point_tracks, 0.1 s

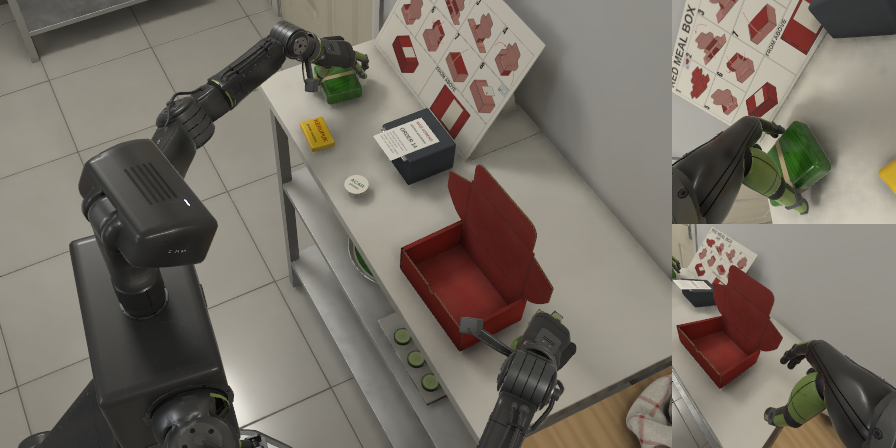R 292 193 1353, -7 35 93, 65 -70 31, 70, tips 15 5 124, 24 89 126, 6 89 125, -10 41 66, -21 39 60. L 6 -331 1966, -1 31 95, -96 27 -10, 96, tips 15 12 123, 23 -104 125, 7 -106 125, -10 -40 66, -21 -39 60. Base. Camera 2244, -2 -60 -80
0: (545.0, 327.8, 1.241)
1: (505.2, 367.7, 1.338)
2: (538.3, 325.2, 1.367)
3: (0.015, 0.005, 0.124)
4: (0.024, 0.089, 0.126)
5: (0.006, 0.089, 0.125)
6: (-0.010, 0.041, 0.066)
7: (-0.021, 0.039, 0.060)
10: (338.3, 50.5, 1.852)
11: (313.2, 83.7, 1.960)
12: (362.1, 70.5, 1.972)
13: (0.015, 0.012, 0.123)
14: (0.023, -0.104, 0.125)
15: (0.007, -0.106, 0.125)
16: (-0.010, -0.040, 0.066)
17: (-0.021, -0.039, 0.060)
base: (0.000, 0.000, 0.000)

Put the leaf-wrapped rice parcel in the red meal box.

0: (545.0, 327.9, 1.241)
1: (505.3, 367.7, 1.339)
2: (538.3, 325.3, 1.367)
4: (0.024, 0.090, 0.126)
5: (0.006, 0.090, 0.125)
6: (-0.010, 0.041, 0.067)
10: (338.0, 50.5, 1.852)
11: (313.0, 83.7, 1.960)
12: (361.8, 70.5, 1.971)
13: (0.015, 0.010, 0.124)
14: (0.023, -0.103, 0.125)
15: (0.007, -0.104, 0.125)
